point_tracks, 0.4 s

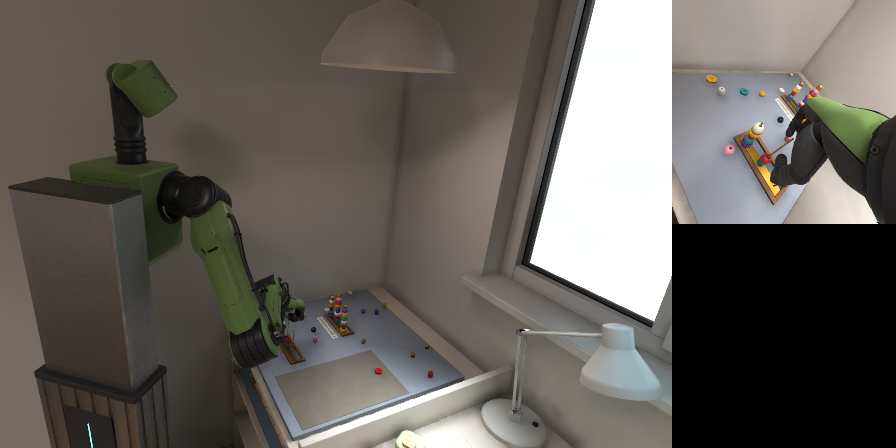R -151 329 1305, -4 93 37, 56 -29 78, 19, tips 17 22 107, 17 70 108, 6 43 69, -10 41 63. Base. Camera 1624, 7 -94 -33
0: (288.2, 293.0, 1.260)
1: (284.3, 328.1, 1.290)
2: (292.2, 322.2, 1.320)
3: (0.017, 0.022, 0.107)
4: (0.017, 0.070, 0.108)
5: (0.006, 0.043, 0.069)
6: (-0.010, 0.041, 0.063)
base: (0.000, 0.000, 0.000)

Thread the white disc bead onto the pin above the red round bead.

0: (298.0, 279.4, 1.256)
1: (295.8, 316.4, 1.277)
2: (305.0, 311.2, 1.306)
3: (0.017, 0.022, 0.106)
4: (0.017, 0.072, 0.108)
5: (0.006, 0.044, 0.074)
6: (-0.010, 0.041, 0.066)
